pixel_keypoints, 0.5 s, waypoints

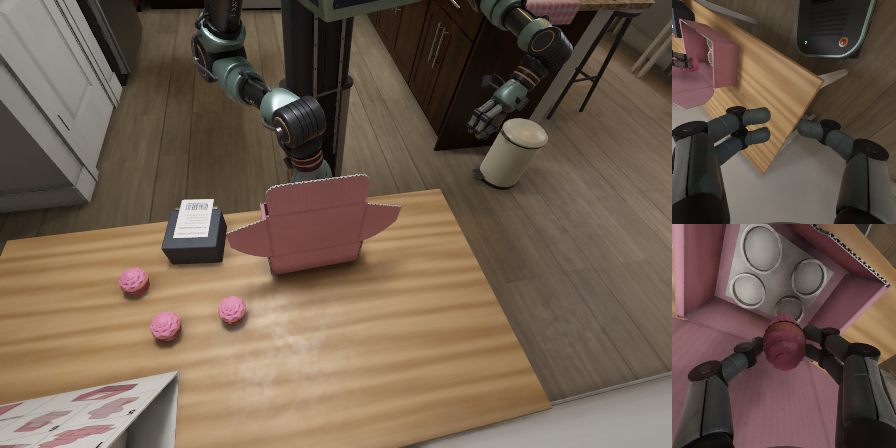R -37 -16 736, 11 68 73, 71 -57 42, 40, tips 0 -29 145, 12 28 146, -12 28 146. L 358 -224 845, -53 72 45, 64 -1 77, 26, tips 0 22 129, 12 -21 130, -12 -21 130. Base. Camera 1506, 6 -58 -81

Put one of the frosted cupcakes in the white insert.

R483440528486508527498490520t500508498i500493498m500493498 L672307500640372503633366496t500501500i500500500m500500500 B500500500
